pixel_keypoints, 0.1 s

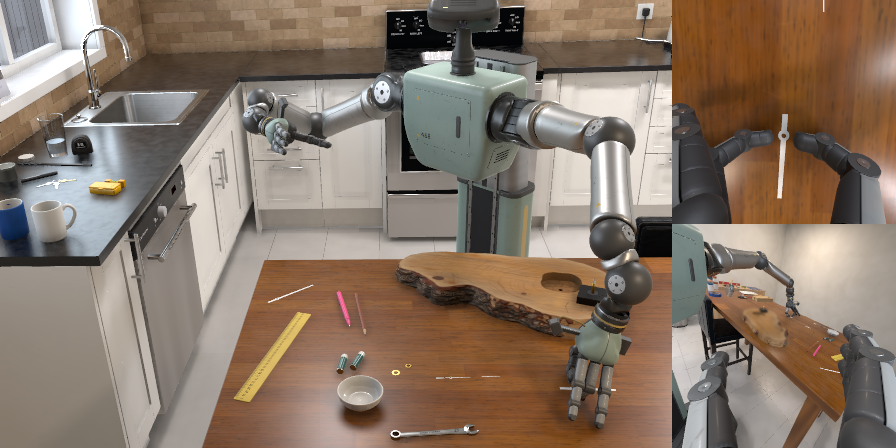R -83 -216 1917, 65 36 -67, -73 5 -68, 126, tips 0 -75 145, 23 74 147, 0 74 147, -23 74 147. L 439 305 1322, -28 87 41, 11 -39 91, 20, tips 0 19 128, 23 -99 132, 0 -18 130, -23 -103 128. Camera 863, -4 -90 -43

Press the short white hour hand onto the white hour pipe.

R442361500488380500447378500 L762667499733735501737756497t500502504i500496496m500501500r500501500
